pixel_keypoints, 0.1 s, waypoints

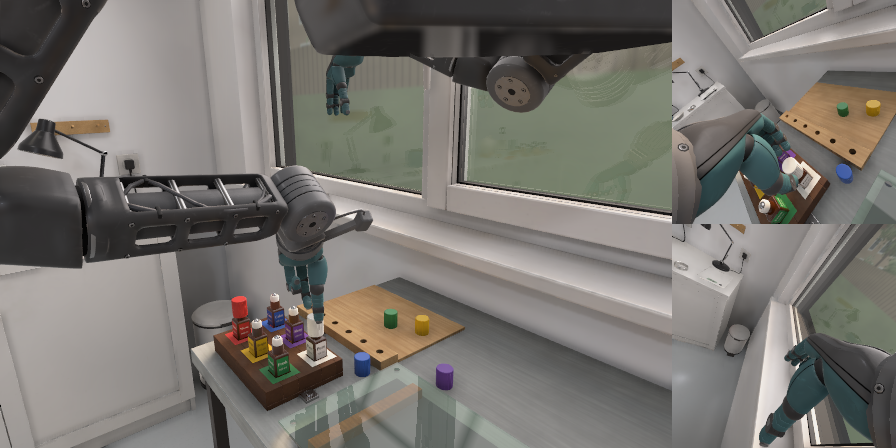R 7 -264 1000, 3 96 26, -27 -24 93, 96, tips 15 -12 123, 21 106 124, 4 106 125, -13 107 122. L -33 133 692, 11 95 28, 22 25 -94, 38, tips 15 -20 124, 24 -73 125, 6 -73 126, -10 -40 66. Camera 432, -3 -96 -27

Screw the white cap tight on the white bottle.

R500246500509329500495329500 L475533509484650511474628502t500500500i500500500m500500500r500500500
